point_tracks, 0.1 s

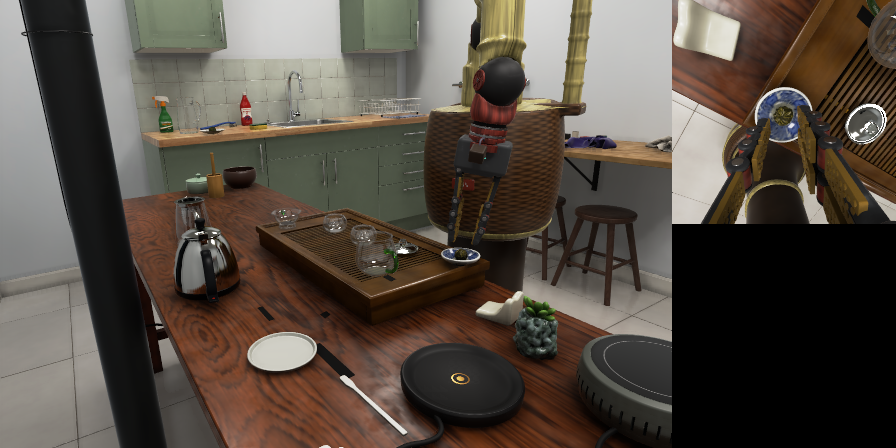R 252 14 872, -10 93 36, -91 -23 33, 30. Base. Camera 1144, -4 -96 -29
0: (478.3, 170.1, 0.829)
1: (478.1, 233.2, 0.864)
2: (452.0, 227.1, 0.881)
base: (0.000, 0.000, 0.000)

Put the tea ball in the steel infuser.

0: (476.1, 181.6, 0.836)
1: (475.9, 243.9, 0.871)
2: (450.1, 237.7, 0.887)
